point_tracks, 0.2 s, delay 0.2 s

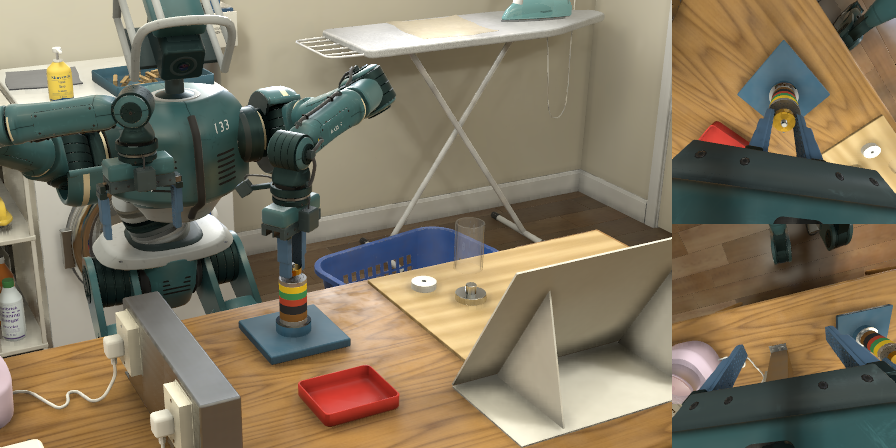R -327 3 1819, 0 92 38, 89 -17 41, 110. L -75 72 1832, 0 92 39, 52 -33 79, 28. Base. Camera 902, 0 -92 -38
0: (136.8, 157.6, 1.774)
1: (104.1, 231.3, 1.792)
2: (178.5, 218.3, 1.846)
10: (290.4, 200.0, 1.785)
11: (299.0, 260.4, 1.851)
12: (283.2, 270.6, 1.813)
base: (0.000, 0.000, 0.000)

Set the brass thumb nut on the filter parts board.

0: (136.6, 157.7, 1.774)
1: (103.9, 231.5, 1.793)
2: (178.2, 218.3, 1.846)
10: (289.9, 198.3, 1.784)
11: (287.8, 259.3, 1.847)
12: (294.3, 268.4, 1.813)
